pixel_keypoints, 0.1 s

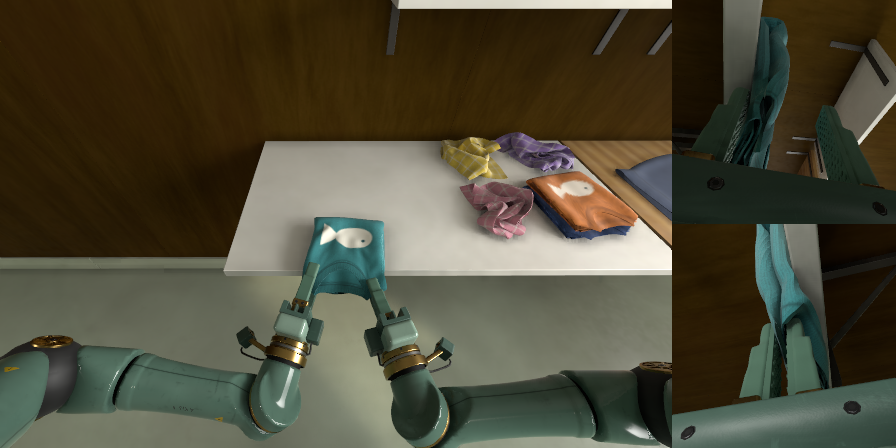R 70 120 507, -26 -71 65, 1 67 74, 7. L -43 101 512, 26 -78 56, 1 -58 -81, 54. Base. Head 0 48. Camera 1232, 0 -67 -74

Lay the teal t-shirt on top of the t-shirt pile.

R561689500536586496535598504 L454673500476566505478589496 B500500500
